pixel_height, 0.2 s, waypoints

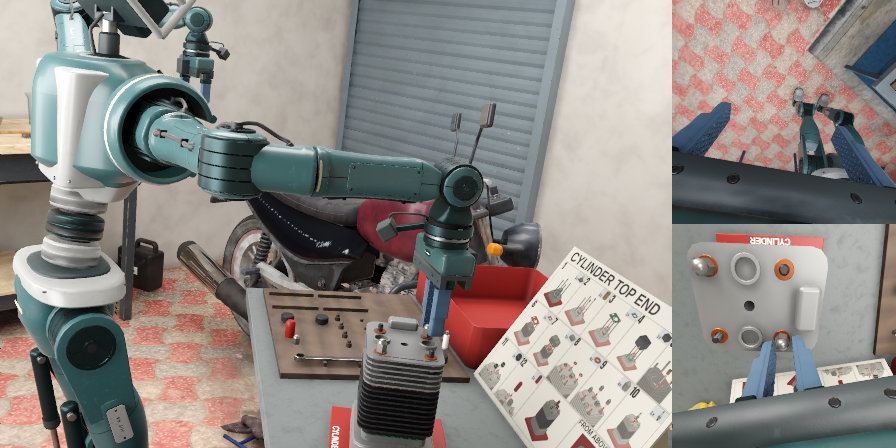R 185 388 960, 0 100 0, -22 0 97, 19. L -335 221 1822, 0 100 0, 57 0 -82, 110. Base. Camera 592, 3 26 97, 99 -12 0

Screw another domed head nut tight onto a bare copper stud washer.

R432323204500498500500 L193104371 B500500500
